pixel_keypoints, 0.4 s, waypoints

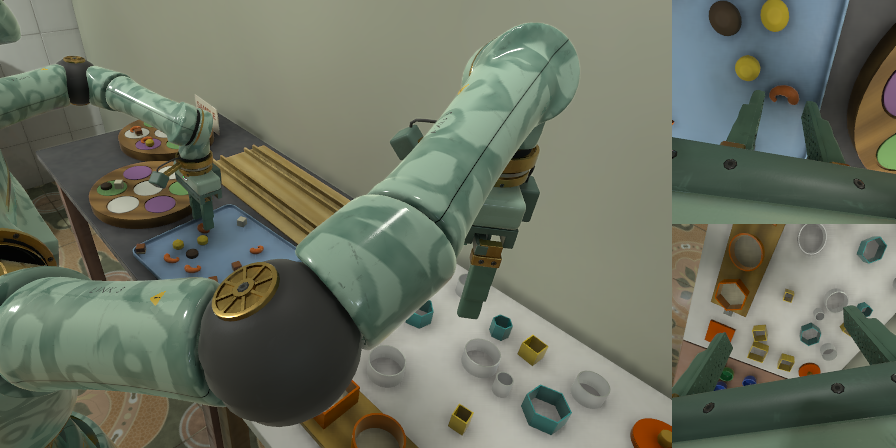R 141 47 521, -5 81 59, 13 -58 80, 110. L -280 -12 1003, -5 80 59, -64 -48 60, 38. Base. Camera 634, 5 -80 -59

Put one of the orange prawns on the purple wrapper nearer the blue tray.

R653421501 L361429512361492511375511512 B500500500
